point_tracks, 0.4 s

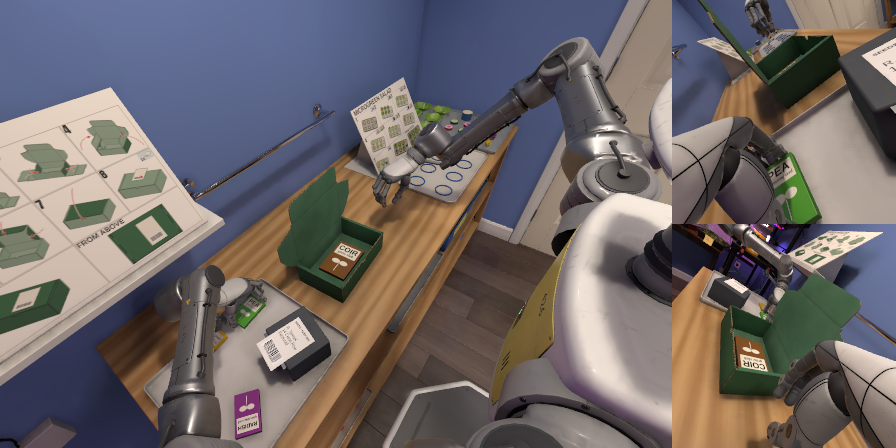R 172 -75 989, -14 77 62, -91 14 -38, 27, tips 15 29 134, 25 72 136, 7 73 135, -11 72 131. L -241 239 841, 7 70 71, -55 62 -56, 81, tips 11 -3 134, 24 -102 138, 6 -100 135, -11 -100 131. Base. Camera 762, -5 -72 -69
0: (398.1, 167.1, 0.914)
1: (394.2, 198.9, 0.998)
2: (381.9, 200.6, 0.980)
3: (0.015, 0.029, 0.134)
4: (0.025, 0.072, 0.136)
5: (0.007, 0.073, 0.135)
6: (-0.011, 0.072, 0.131)
10: (234.3, 285.6, 0.756)
11: (234.0, 324.6, 0.813)
12: (260.1, 296.0, 0.869)
13: (0.011, -0.003, 0.134)
14: (0.024, -0.102, 0.138)
15: (0.006, -0.100, 0.135)
16: (-0.011, -0.100, 0.131)
base: (0.000, 0.000, 0.000)

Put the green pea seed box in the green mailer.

0: (397.9, 167.1, 0.914)
1: (394.0, 199.0, 0.998)
2: (381.8, 200.6, 0.980)
3: (0.015, 0.029, 0.133)
4: (0.026, 0.072, 0.136)
6: (-0.011, 0.073, 0.131)
10: (236.9, 282.7, 0.720)
11: (232.3, 315.6, 0.792)
12: (255.4, 290.7, 0.839)
13: (0.010, -0.020, 0.134)
14: (0.024, -0.101, 0.137)
15: (0.006, -0.093, 0.135)
16: (-0.011, -0.098, 0.131)
